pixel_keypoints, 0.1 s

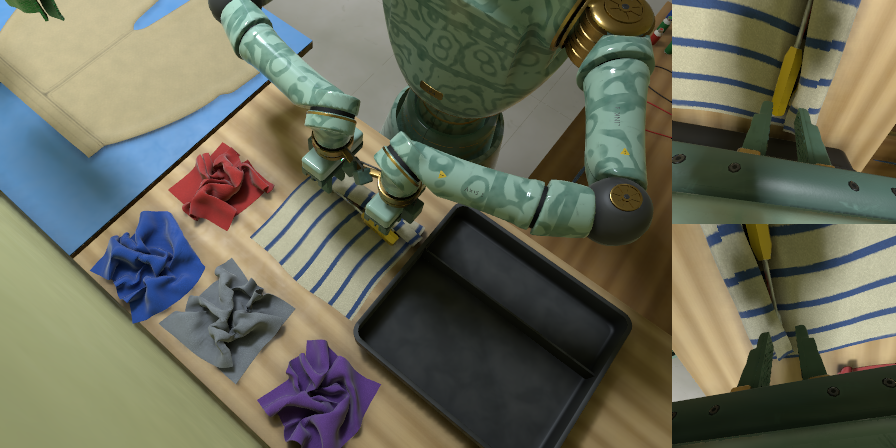R -5 -83 992, 0 42 91, -65 69 -32, 26. L 100 -4 958, -1 41 91, 65 -69 32, 25. Base. Camera 933, 1 -41 -91

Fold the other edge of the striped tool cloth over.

R500384512508424510492447511 L561448516 B500500500
